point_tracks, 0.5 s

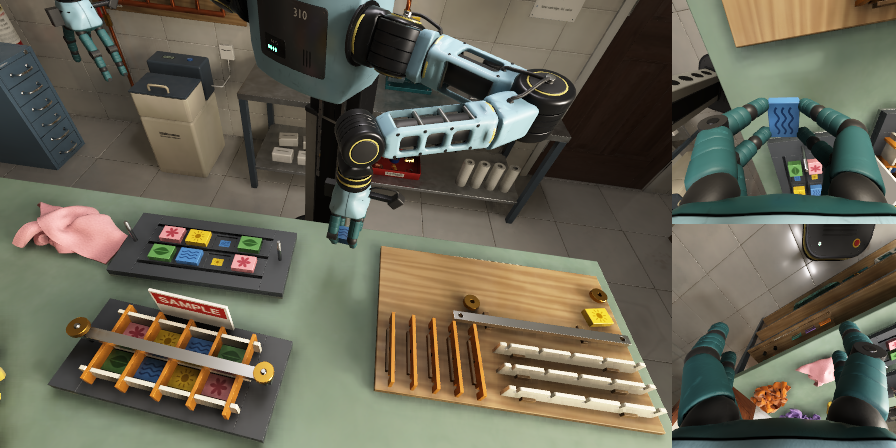R -553 -375 814, -7 66 75, 79 50 -36, 112, tips 19 -66 131, 19 66 131, -19 66 131, -19 -66 131. L 22 16 693, -6 66 75, -28 71 -65, 29, tips 18 22 130, 19 -23 131, -19 -22 131, -19 23 131. Base. Camera 1500, 7 -66 -75
0: (72.6, 4.1, 0.724)
1: (82.8, 53.0, 0.838)
2: (113.9, 71.7, 0.791)
3: (0.019, -0.066, 0.131)
4: (0.019, 0.066, 0.131)
5: (-0.019, 0.066, 0.131)
6: (-0.019, -0.066, 0.131)
10: (351.7, 186.4, 0.604)
11: (342.8, 240.1, 0.678)
12: (349.0, 222.4, 0.709)
13: (0.018, 0.022, 0.130)
14: (0.019, -0.023, 0.131)
15: (-0.019, -0.022, 0.131)
16: (-0.019, 0.023, 0.131)
base: (0.000, 0.000, 0.000)

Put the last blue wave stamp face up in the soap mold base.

0: (72.5, 4.1, 0.725)
1: (82.7, 53.0, 0.838)
2: (113.7, 71.7, 0.791)
10: (253.5, 171.4, 0.606)
11: (257.1, 223.8, 0.685)
12: (262.4, 211.5, 0.708)
13: (0.018, 0.012, 0.127)
14: (0.019, -0.007, 0.126)
15: (-0.019, -0.005, 0.125)
16: (-0.019, 0.007, 0.125)
